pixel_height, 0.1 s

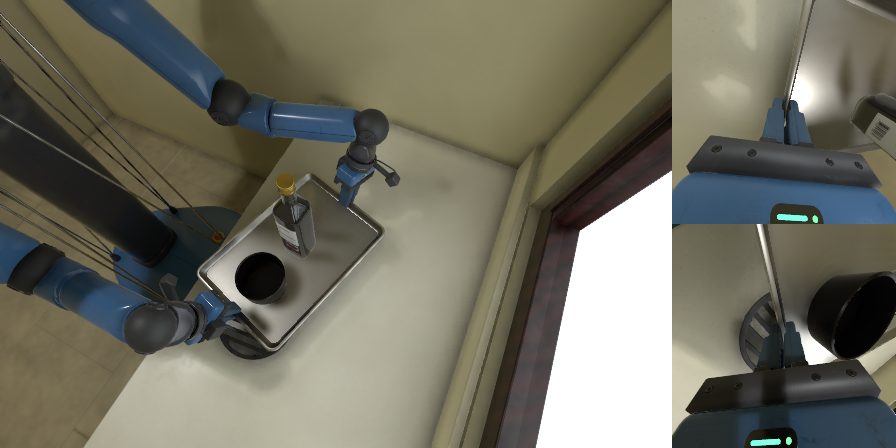R -235 767 157, 28 91 31, 62 -41 67, 9. L 24 768 440, -20 96 -21, -64 -29 -71, 9. Camera 828, 0 90 43, 100 0 0

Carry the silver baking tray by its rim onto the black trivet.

R214322065500509499491 L341216064499509500491
